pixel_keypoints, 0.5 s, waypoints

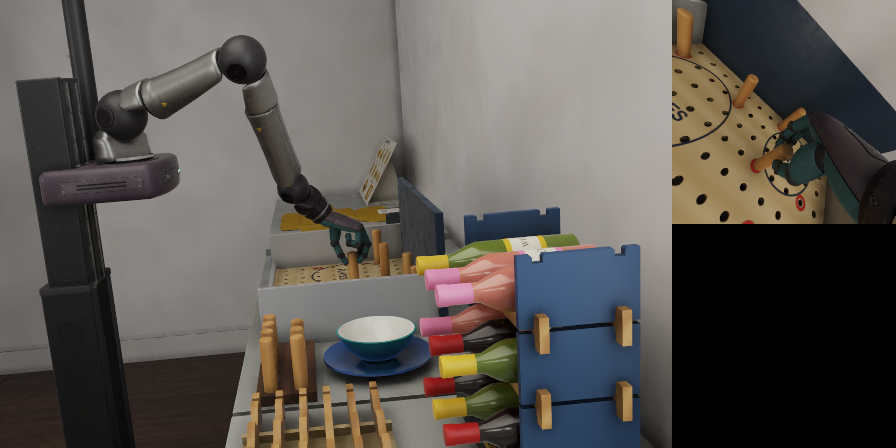R 40 86 1772, 18 96 21, 96 -22 18, 18, tips 15 30 124, 24 63 125, 6 63 125, -10 42 56, -22 41 51. Base. Camera 556, -8 -98 -19

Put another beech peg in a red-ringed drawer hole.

R507484500511555501520551500t500501500i500500501m500499500r500500501l500500500 B500500500
